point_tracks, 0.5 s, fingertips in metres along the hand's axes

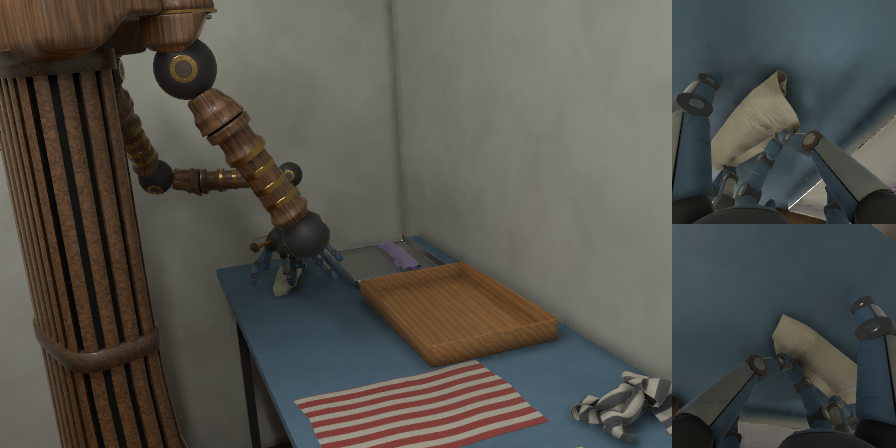R -133 167 2060, 10 92 38, 11 -38 92, 0, tips 0 -2 178, 118 0 176, 0 18 177, -130 0 170. L -112 122 2212, 13 98 13, 9 -14 99, 0, tips 0 2 178, 116 0 177, 0 -16 177, -124 0 174. Base. Camera 725, -8 -96 -26
0: (285.8, 242.2, 2.015)
1: (290.1, 280.3, 2.051)
2: (291.3, 277.2, 2.070)
3 thumb: (0.000, -0.002, 0.178)
4 index: (0.118, 0.000, 0.176)
5 middle: (0.000, 0.018, 0.177)
6 ring: (-0.130, 0.000, 0.170)
10: (295.3, 224.3, 2.196)
11: (300.7, 260.4, 2.222)
12: (299.8, 261.6, 2.202)
13 thumb: (0.000, 0.002, 0.178)
14 index: (0.116, 0.000, 0.177)
15 middle: (0.000, -0.016, 0.177)
16 ring: (-0.124, 0.000, 0.174)
base: (0.000, 0.000, 0.000)

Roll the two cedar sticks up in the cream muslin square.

0: (286.3, 243.2, 2.015)
1: (290.4, 281.2, 2.051)
2: (291.6, 278.1, 2.070)
3 thumb: (0.000, 0.003, 0.175)
5 middle: (0.000, 0.012, 0.174)
10: (295.8, 225.5, 2.197)
11: (301.4, 261.5, 2.223)
12: (300.5, 262.8, 2.203)
13 thumb: (0.000, -0.009, 0.171)
14 index: (0.116, 0.000, 0.178)
15 middle: (0.000, -0.001, 0.169)
16 ring: (-0.130, 0.000, 0.170)
base: (0.000, 0.000, 0.001)
